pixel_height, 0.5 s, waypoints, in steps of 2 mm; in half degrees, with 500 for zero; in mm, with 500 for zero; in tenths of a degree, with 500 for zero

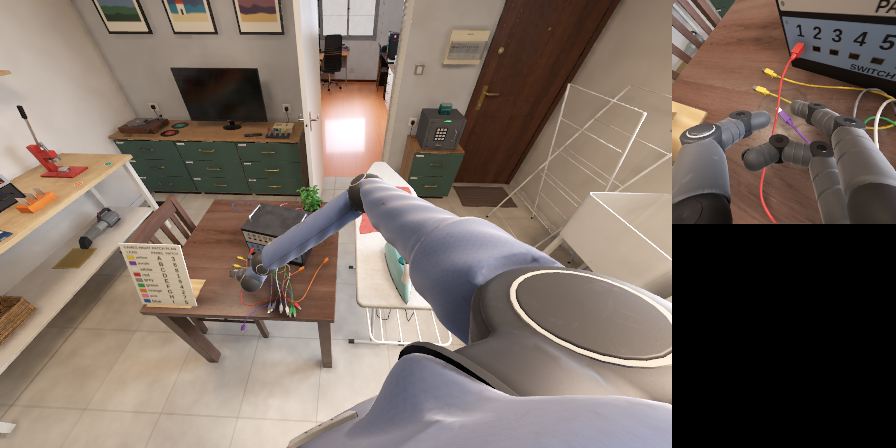R -404 911 639, -38 67 63, 92 30 24, 2, tips 0 -29 169, 15 17 178, -15 -25 119. Base. Camera 1731, 0 69 72, 100 0 0

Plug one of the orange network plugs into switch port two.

R249272402507498492501t500499500i500500500m500500500 B500500500
